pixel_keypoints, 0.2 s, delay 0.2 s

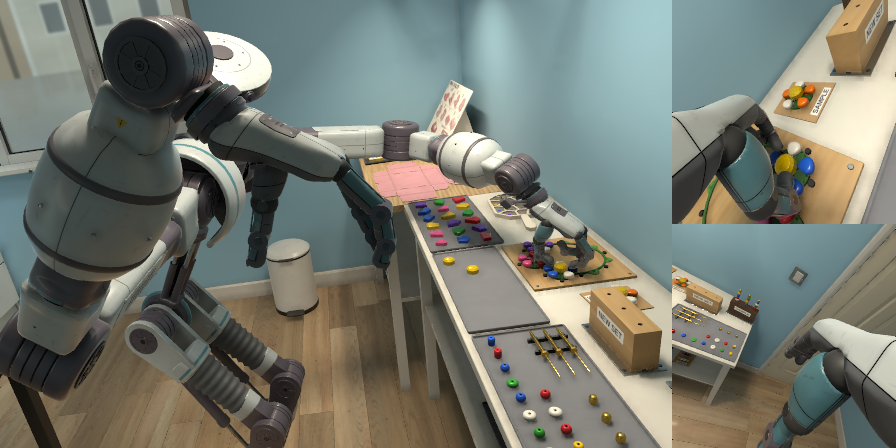R -21 29 598, 14 92 37, 98 -7 -19, 119, tips 21 -14 152, 30 130 154, 6 130 155. L 559 103 1329, 12 92 38, -83 -11 54, 20, tips 25 -30 133, 25 -86 136, 9 -54 92. Camera 1546, -13 -92 -37

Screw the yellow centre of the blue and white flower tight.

R463382500t500500500i500500500m500500500 L724494501713563492732558510t501500500i500501500m500500500
